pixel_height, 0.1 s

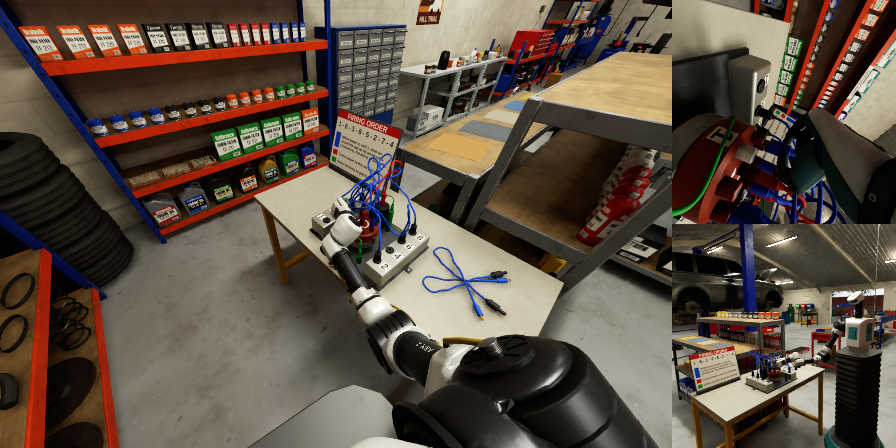R 59 558 683, 58 41 70, -77 1 63, 3, tips 17 34 106, 18 59 108, 6 45 63, -10 43 56, -22 42 51. Base. Head -30 42. Camera 725, 0 67 74, 100 0 0

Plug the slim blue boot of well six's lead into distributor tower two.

R350213157495494506497t503522487i506476481m500500500r500500500l500500500
